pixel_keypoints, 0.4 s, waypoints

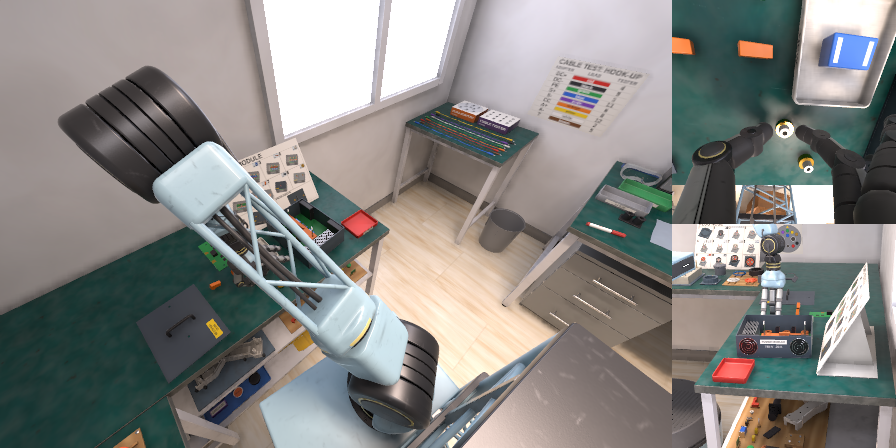R -286 191 953, 8 64 77, 69 -59 42, 30, tips 0 -27 176, 30 125 157, 0 26 178, -30 121 160. Camera 861, 0 -69 -73

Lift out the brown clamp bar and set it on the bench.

R409542484413579483428562489t500499500i500500500m500500500r500504496
